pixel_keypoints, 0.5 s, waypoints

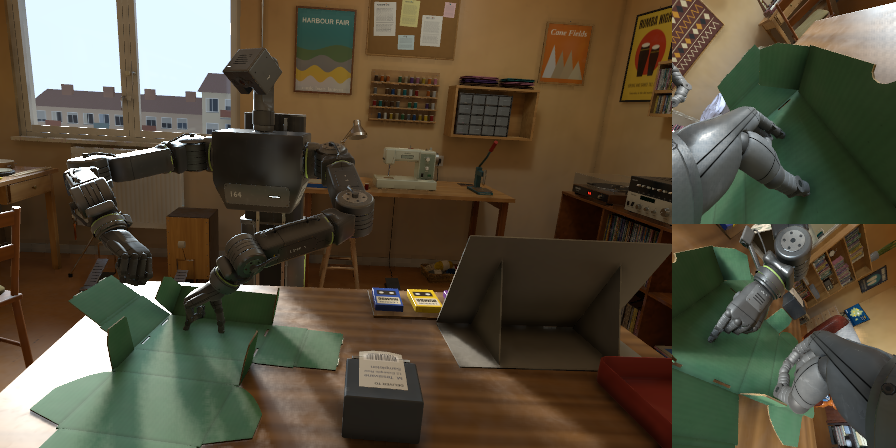R -397 126 900, -3 100 2, 93 3 -36, 0, tips 14 34 88, 16 42 90, 5 37 54, -9 36 48, -18 34 44. L -291 223 994, -6 97 25, 100 8 -5, 46, tips 12 2 105, 12 -75 107, 5 -38 53, -9 -36 47, -18 -35 43. Base. Camera 494, 6 -97 -25

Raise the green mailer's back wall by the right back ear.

R281558408262657390269661385t502508495i502493494m500500501r500499502l500500501 L367581503379659503357656503t501492501i501503500m500500500r500500500l500501500
